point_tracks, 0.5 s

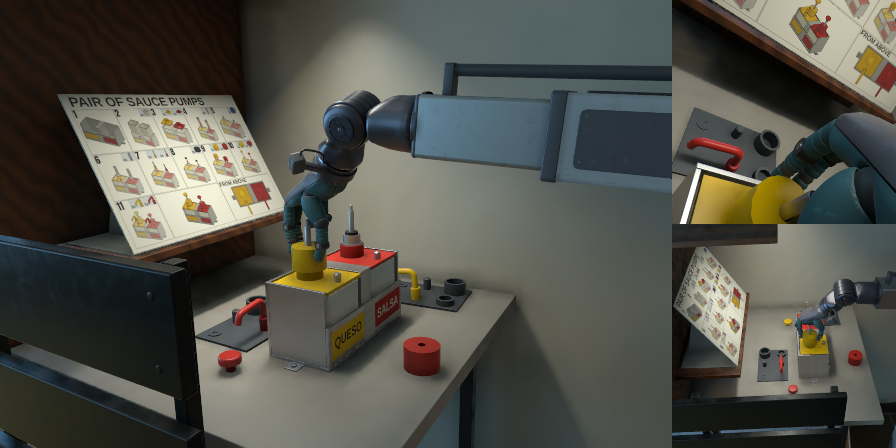R -47 39 829, 3 98 21, -59 -16 79, 46, tips 15 14 122, 24 75 123, 6 76 123, -9 31 77, -18 32 69. Base. Camera 388, -3 -98 -22
0: (302.5, 172.5, 0.803)
1: (317.3, 251.6, 0.803)
2: (294.7, 243.5, 0.855)
3: (0.015, 0.014, 0.122)
4: (0.024, 0.075, 0.123)
5: (0.006, 0.076, 0.123)
6: (-0.009, 0.031, 0.077)
7: (-0.018, 0.032, 0.069)
base: (0.000, 0.000, 0.000)

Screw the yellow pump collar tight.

0: (303.0, 171.9, 0.803)
1: (298.1, 250.9, 0.807)
2: (312.4, 243.0, 0.852)
3: (0.017, 0.036, 0.117)
4: (0.022, 0.059, 0.120)
5: (0.006, 0.061, 0.119)
6: (-0.009, 0.029, 0.070)
7: (-0.015, 0.030, 0.060)
